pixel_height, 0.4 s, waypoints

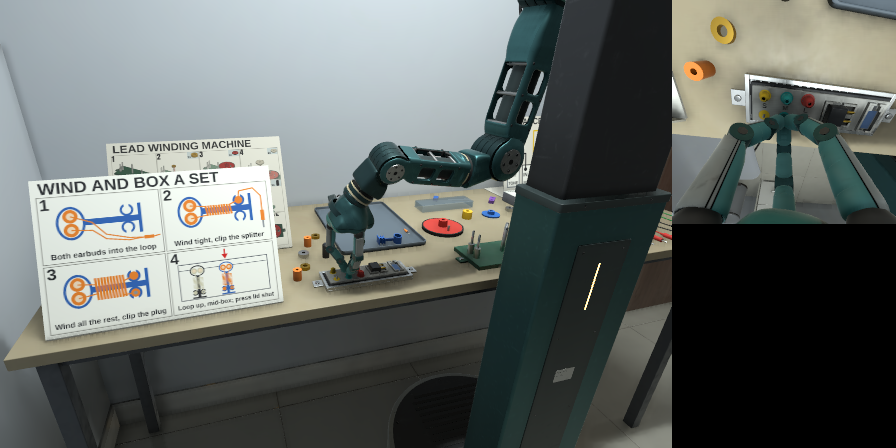R 33 421 740, 0 100 0, 99 0 -11, 0, tips 0 -8 154, 7 4 154, -7 4 154. Base. Camera 468, 0 40 92, 100 -1 0

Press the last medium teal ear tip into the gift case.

R348268038t500509495i489493494m510494494 B500500500
